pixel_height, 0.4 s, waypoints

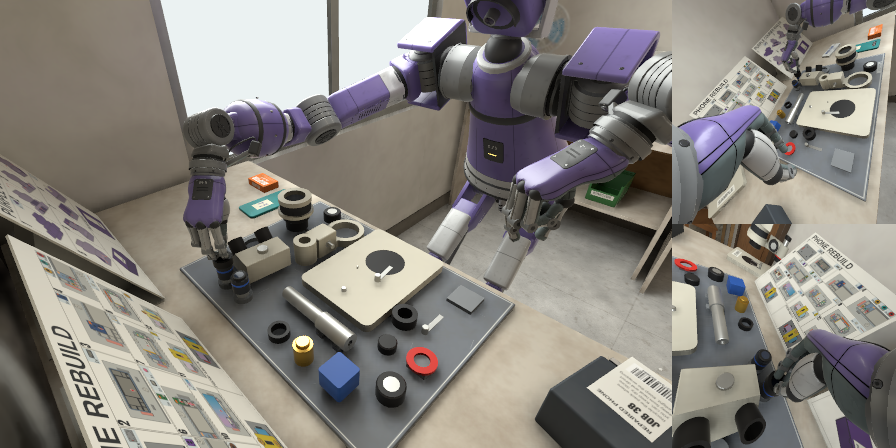R -221 424 556, 0 100 0, -2 0 -100, 4, tips 15 37 125, 24 56 125, 6 56 125, -10 40 66. L 266 298 425, 0 100 0, 100 0 6, 12, tips 15 -28 125, 15 -66 126, 7 -44 74, -10 -40 66. Base. Camera 514, -1 55 83, 100 1 0

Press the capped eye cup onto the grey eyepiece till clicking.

R221253078500500500499t500500499i500500500m500500500r500500500 L529231216500501500501t500500500i500500500m500500500r500500500 B500500500
